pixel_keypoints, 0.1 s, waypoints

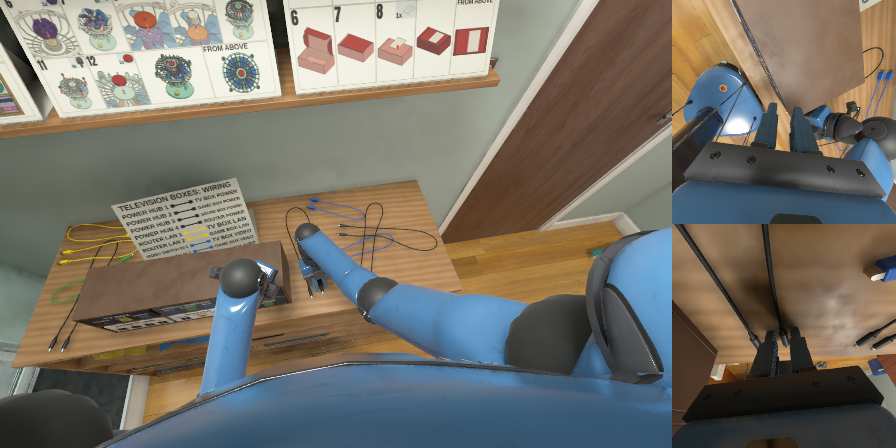R -53 211 930, 14 79 59, 94 -30 18, 20. L -184 168 719, -4 30 95, 42 -86 29, 21. Base. Camera 919, 0 -53 -85

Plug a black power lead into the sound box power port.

R477553501481592503486589499 L419587500434582500426604500 B500500500
